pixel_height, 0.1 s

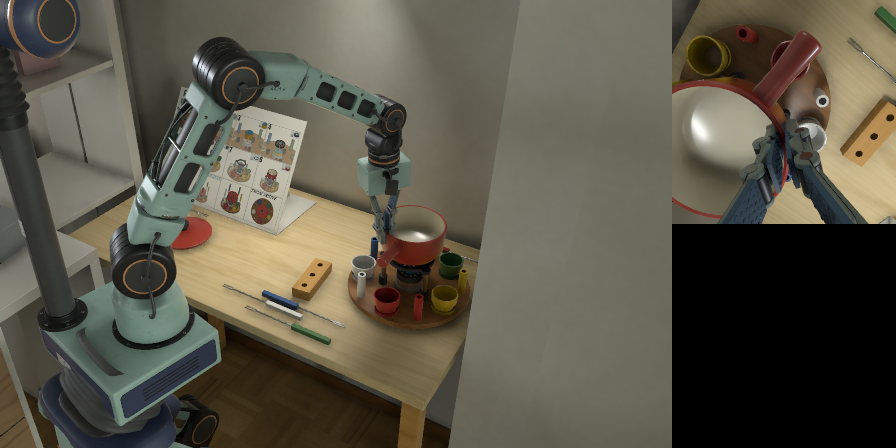R 115 822 1194, 6 100 2, -92 7 -38, 5. Base. Camera 997, 1 56 83, 100 -1 0

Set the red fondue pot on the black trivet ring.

R384233175498499499495 B500500500
